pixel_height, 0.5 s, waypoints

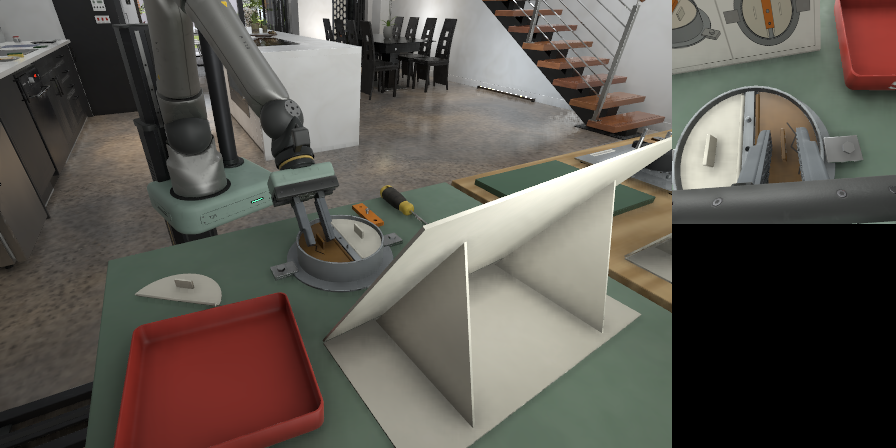R -30 333 503, 31 71 -64, -90 1 -43, 24. Base. Camera 388, 0 52 85, 100 1 0

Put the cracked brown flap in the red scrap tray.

R319235053500500500476 B500501500
